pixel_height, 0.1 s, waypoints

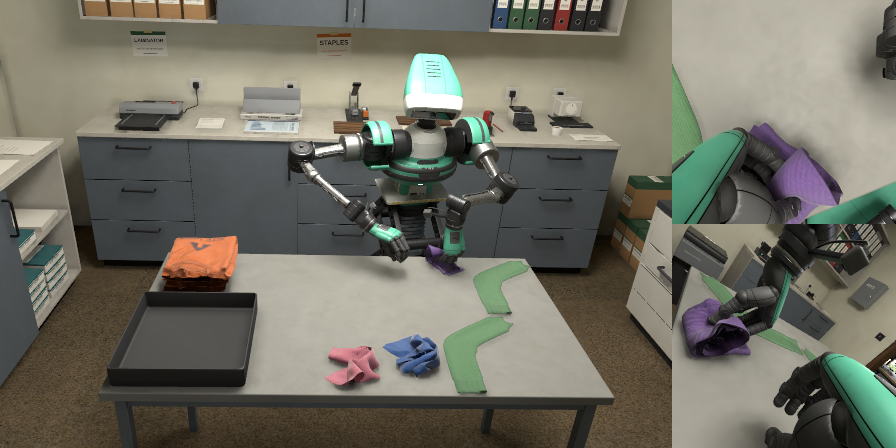R 246 957 1718, 33 93 -18, 82 -38 -43, 21, tips 15 29 124, 21 65 125, 4 65 125, -13 65 122, -28 68 110. L 404 973 1777, -12 76 64, -12 -65 75, 8, tips 17 -36 124, 23 -60 126, 4 -59 125, -13 -55 120, -28 -55 109. Base. Camera 1012, 1 44 90, 100 -3 0

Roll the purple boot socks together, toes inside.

R397256055500500500501t500501500i500501499m500501501r500500500l500501500 L440254039498500500492t502471487i497519492m500508496r501501500l500500500 B501500500
